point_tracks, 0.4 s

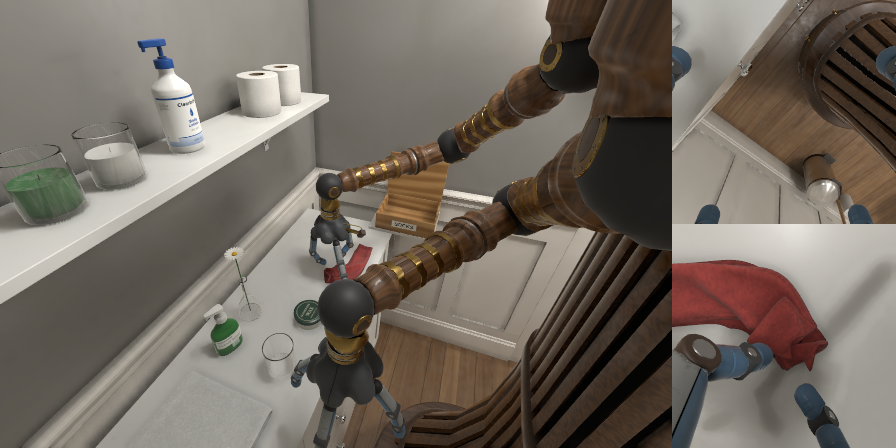R -15 121 1101, 2 82 57, -95 19 -24, 36, tips 0 -27 179, 145 0 159, 0 28 179, -146 0 158. L 17 353 621, 1 82 57, 42 -52 74, 195, tips 0 110 179, 110 0 179, 0 -110 179, -110 0 179. Base. Camera 789, -1 -82 -58
0: (329.8, 229.8, 1.032)
1: (338.3, 255.9, 1.108)
2: (323.0, 259.3, 1.094)
3: (0.000, -0.027, 0.179)
4: (0.145, 0.000, 0.159)
5: (0.000, 0.028, 0.179)
6: (-0.146, 0.000, 0.158)
10: (344.0, 368.6, 0.552)
11: (363.2, 356.7, 0.701)
12: (318.2, 461.7, 0.541)
13: (0.000, 0.110, 0.179)
14: (0.110, 0.000, 0.179)
15: (0.000, -0.110, 0.179)
16: (-0.110, 0.000, 0.179)
base: (0.000, 0.000, 0.000)

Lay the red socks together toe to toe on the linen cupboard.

0: (328.9, 230.8, 1.032)
1: (338.3, 256.4, 1.108)
2: (322.8, 260.1, 1.096)
3: (0.000, -0.029, 0.179)
4: (0.147, 0.000, 0.158)
5: (0.000, 0.029, 0.179)
6: (-0.146, 0.000, 0.157)
10: (344.9, 368.3, 0.552)
11: (363.8, 356.4, 0.701)
12: (319.0, 461.3, 0.541)
